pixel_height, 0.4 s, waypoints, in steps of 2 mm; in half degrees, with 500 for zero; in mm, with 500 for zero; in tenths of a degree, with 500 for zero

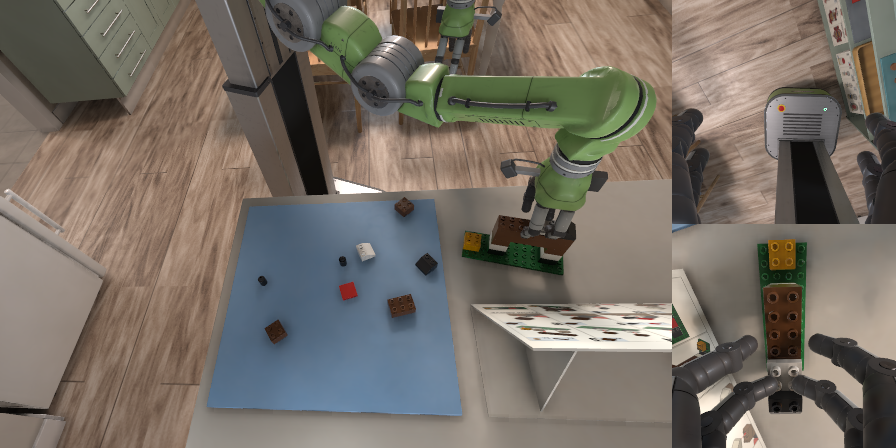R 289 581 364, 1 100 0, 28 0 96, 40, tips 19 -28 146, 18 28 147, -18 14 143, -18 -13 143. L 220 578 848, 0 100 0, -42 0 -91, 126, tips 18 74 147, 18 -74 147, -18 -74 147, -18 74 147. Base. Camera 1565, -11 83 55, 99 13 0

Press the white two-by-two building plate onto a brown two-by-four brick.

R533224483501500503501t500500500m500488494r500512494 L450063494 B500500500
